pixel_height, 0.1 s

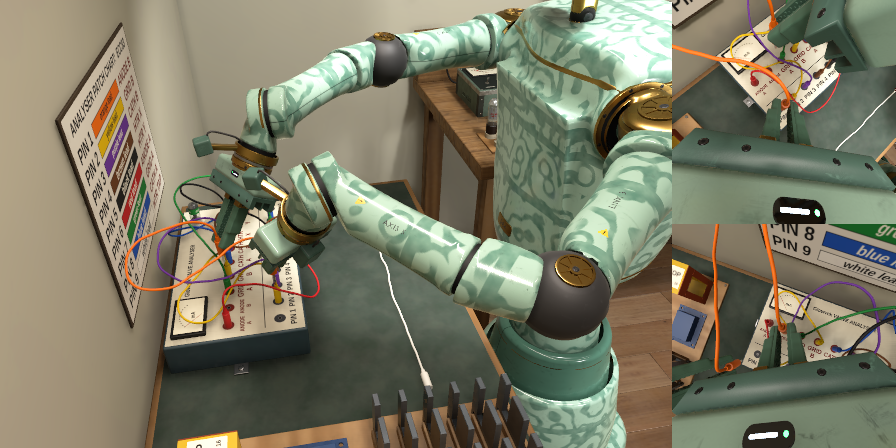R -205 505 712, -43 84 -33, -66 -5 75, 10. L -121 516 661, -41 82 40, 71 1 71, 10. Base. Camera 699, -3 56 82, 100 6 0

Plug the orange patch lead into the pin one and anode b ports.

R225269137491504505490 L278284136507498504490 B500500500
